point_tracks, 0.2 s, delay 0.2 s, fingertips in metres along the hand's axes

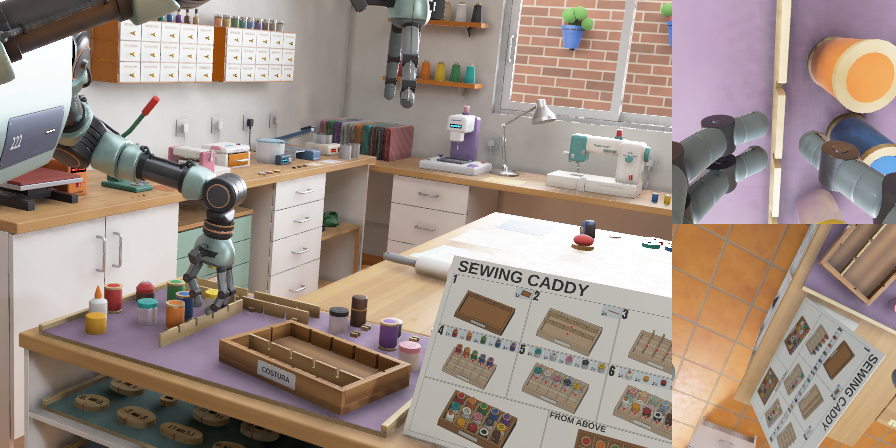R 90 -178 1147, -8 97 21, -1 -21 98, 126, tips 0 -75 146, 12 74 147, -12 74 147. L -263 159 1695, -20 94 28, -87 -30 40, 17, tips 0 18 145, 12 -17 146, -12 -17 146. Base. Camera 1436, 7 -97 -21
0: (409.7, 1.1, 1.122)
1: (406.4, 95.2, 1.076)
2: (396.7, 88.9, 1.219)
3 thumb: (0.000, -0.075, 0.146)
4 index: (0.012, 0.074, 0.147)
5 middle: (-0.012, 0.074, 0.147)
10: (214.1, 246.7, 1.662)
11: (196.8, 299.1, 1.703)
12: (211.7, 305.4, 1.688)
13 thumb: (0.000, 0.018, 0.145)
14 index: (0.012, -0.017, 0.146)
15 middle: (-0.012, -0.017, 0.146)
base: (0.000, 0.000, 0.000)

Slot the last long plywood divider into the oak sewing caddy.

0: (409.8, 1.1, 1.122)
1: (406.7, 95.4, 1.076)
2: (396.9, 89.0, 1.218)
10: (213.6, 251.0, 1.664)
11: (196.4, 303.2, 1.705)
12: (211.4, 309.6, 1.690)
13 thumb: (0.000, 0.017, 0.145)
14 index: (0.012, -0.016, 0.146)
15 middle: (-0.012, -0.016, 0.146)
